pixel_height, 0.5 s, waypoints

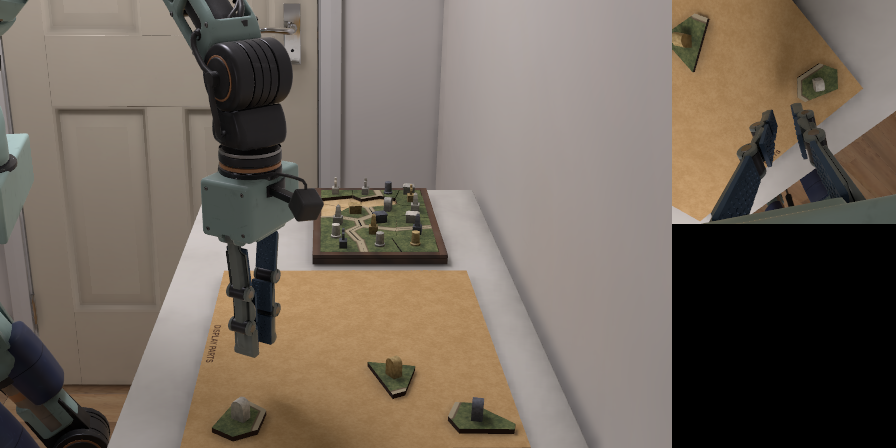R -85 461 880, 0 100 1, -48 0 -88, 22. Base. Camera 553, 0 36 93, 100 -1 0

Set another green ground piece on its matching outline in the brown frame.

R238366079499507500500 B500500500
